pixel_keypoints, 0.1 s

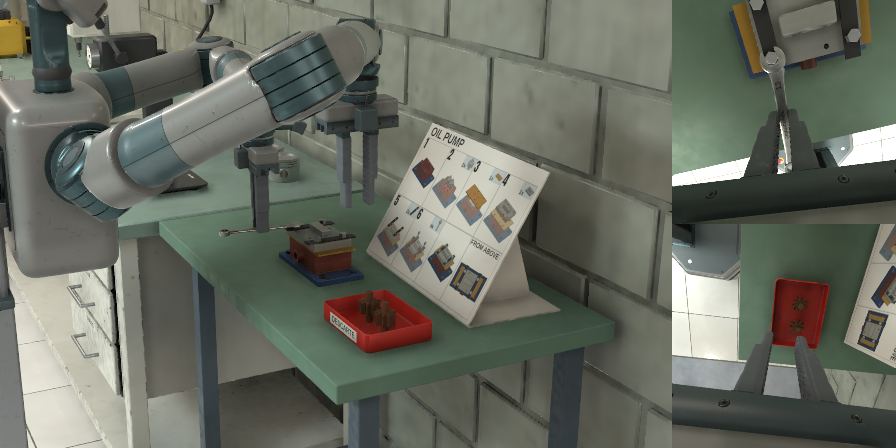R 35 -43 1771, 1 95 31, 91 -14 39, 30. L -149 2 2123, 2 95 31, 34 28 -90, 13. Camera 756, 0 -95 -31

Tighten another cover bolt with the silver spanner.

R520354500506462500533457500 L421409507423497510422493505
